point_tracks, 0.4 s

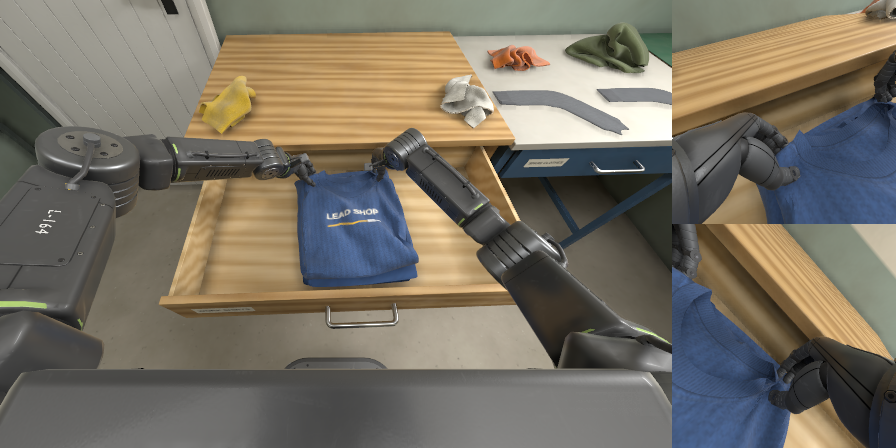R 121 -145 754, 0 53 85, -17 -83 52, 18, tips 13 24 104, 17 54 105, 3 55 105, -10 55 103, -23 56 91. L -67 -129 751, 47 53 71, 3 79 -61, 18, tips 13 -24 105, 18 -54 105, 3 -55 105, -11 -55 102, -23 -57 92. Base. Head 0 57. Camera 637, 0 -54 -84
0: (383.0, 140.1, 0.653)
1: (378.2, 178.1, 0.744)
2: (374.9, 168.5, 0.764)
3: (0.013, 0.024, 0.104)
4: (0.017, 0.054, 0.105)
5: (0.003, 0.055, 0.105)
6: (-0.010, 0.055, 0.103)
7: (-0.023, 0.056, 0.091)
10: (286.6, 148.2, 0.666)
11: (311.5, 183.0, 0.739)
12: (311.9, 174.0, 0.763)
13: (0.013, -0.024, 0.105)
14: (0.018, -0.054, 0.105)
15: (0.003, -0.055, 0.105)
16: (-0.011, -0.055, 0.102)
17: (-0.023, -0.057, 0.092)
base: (0.000, 0.000, 0.000)
head: (0.000, 1.001)

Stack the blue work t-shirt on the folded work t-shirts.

0: (387.5, 134.1, 0.621)
1: (380.8, 171.8, 0.719)
2: (377.3, 161.2, 0.736)
4: (0.018, 0.055, 0.105)
6: (-0.010, 0.055, 0.102)
10: (281.3, 139.6, 0.643)
11: (307.1, 176.6, 0.717)
12: (307.8, 167.4, 0.740)
13: (0.012, -0.023, 0.104)
17: (-0.023, -0.057, 0.091)
